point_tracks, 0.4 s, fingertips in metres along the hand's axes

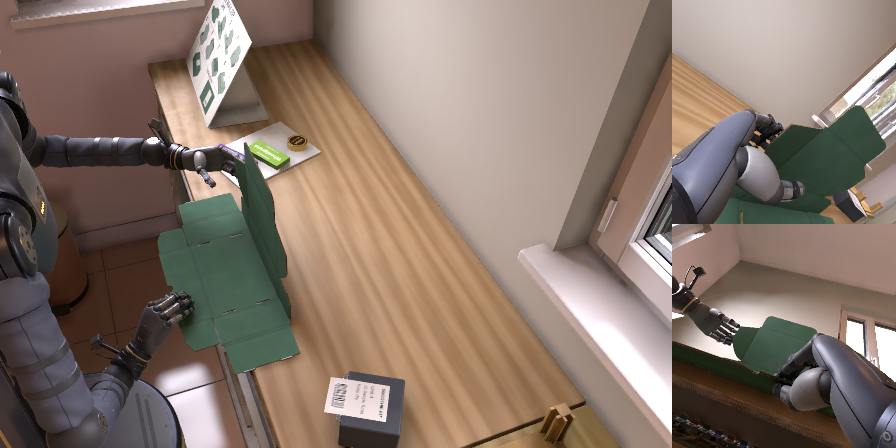R -348 170 1441, 62 -43 66, 16 -75 -64, 0, tips 16 38 124, 21 51 126, 5 54 126, -12 54 121, -27 53 109. L -261 -116 1515, 54 63 -56, -84 45 -31, 62, tips 15 -8 125, 21 -87 125, 4 -84 125, -12 -83 123, -29 -85 110. Base. Camera 1945, 4 -73 -69
0: (137.5, 326.4, 1.362)
1: (181.1, 301.1, 1.447)
2: (181.2, 295.1, 1.434)
3 thumb: (0.016, 0.038, 0.124)
4 index: (0.021, 0.051, 0.126)
5 middle: (0.005, 0.054, 0.126)
6 ring: (-0.012, 0.054, 0.121)
7 little: (-0.027, 0.053, 0.109)
10: (203.7, 146.2, 1.582)
11: (209.9, 181.8, 1.502)
12: (240.6, 167.2, 1.528)
13 thumb: (0.015, -0.008, 0.125)
14 index: (0.021, -0.087, 0.125)
15 middle: (0.004, -0.084, 0.125)
16 ring: (-0.012, -0.083, 0.123)
17 little: (-0.029, -0.085, 0.110)
base: (0.000, 0.000, 0.000)

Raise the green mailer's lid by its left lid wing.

0: (137.5, 326.4, 1.362)
1: (181.1, 301.1, 1.447)
2: (181.2, 295.1, 1.435)
3 thumb: (0.018, 0.051, 0.120)
4 index: (0.020, 0.045, 0.123)
5 middle: (0.005, 0.053, 0.125)
6 ring: (-0.013, 0.053, 0.121)
7 little: (-0.028, 0.051, 0.108)
10: (224.5, 136.7, 1.597)
11: (229.2, 170.8, 1.512)
12: (263.0, 161.7, 1.555)
13 thumb: (0.015, -0.004, 0.125)
14 index: (0.021, -0.090, 0.125)
15 middle: (0.004, -0.090, 0.125)
16 ring: (-0.012, -0.090, 0.122)
17 little: (-0.027, -0.092, 0.109)
